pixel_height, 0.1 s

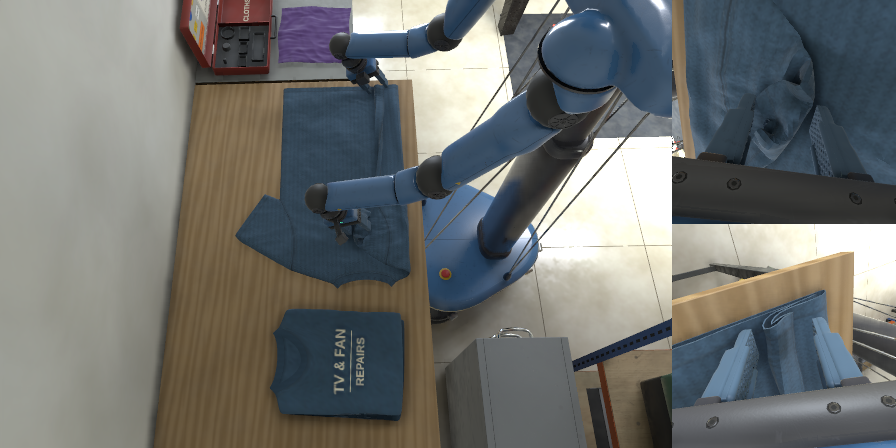R 88 1464 1116, 50 87 0, 87 -50 1, 51. L 18 1460 610, 46 89 0, -89 46 -1, 52. Base. Camera 1499, -3 92 39, 100 3 0

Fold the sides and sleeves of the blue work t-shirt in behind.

R375085036500500500500 L356226040 B500500500
